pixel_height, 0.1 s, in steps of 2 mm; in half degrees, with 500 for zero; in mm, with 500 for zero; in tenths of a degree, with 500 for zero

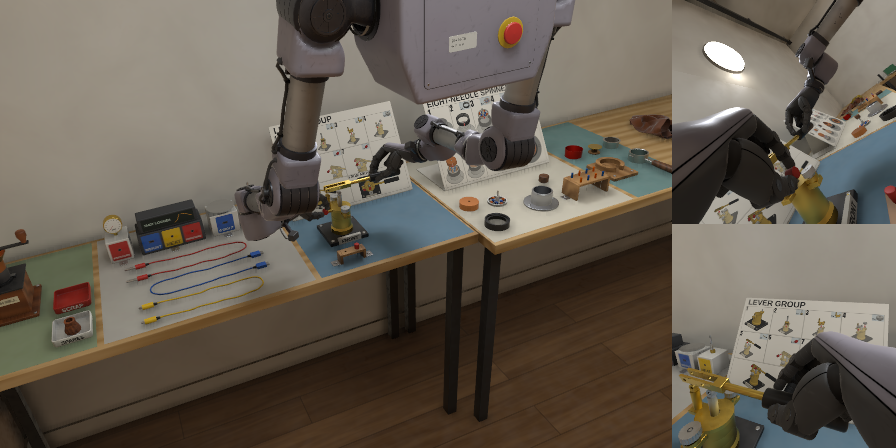R 60 722 1479, -64 77 -4, -37 -26 89, 16, tips 15 29 124, 22 60 125, 5 61 125, -12 42 56, -28 40 51. L -95 749 1336, 47 68 56, -47 73 -49, 0, tips 15 -36 124, 21 -56 125, 5 -45 63, -12 -43 56, -28 -41 51. Base. Camera 1669, -4 51 86, 100 8 0

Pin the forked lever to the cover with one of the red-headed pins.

R375176469500499501485t503530488i499485494m500485493r500500500l500500500 L322209460t504485495i499514494m500500500r500500500l500500500 B500500500
